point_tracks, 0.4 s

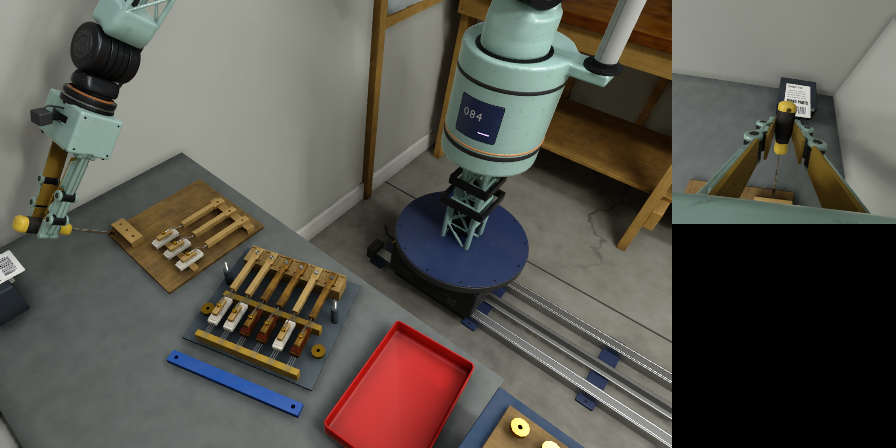R -557 -6 882, -45 87 20, -74 -49 46, 32. Base. Camera 785, 1 -70 -72
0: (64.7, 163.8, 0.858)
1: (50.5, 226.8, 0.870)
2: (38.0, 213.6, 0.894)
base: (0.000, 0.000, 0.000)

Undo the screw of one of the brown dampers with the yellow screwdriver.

0: (70.8, 169.7, 0.874)
1: (57.1, 231.3, 0.887)
2: (45.3, 219.0, 0.911)
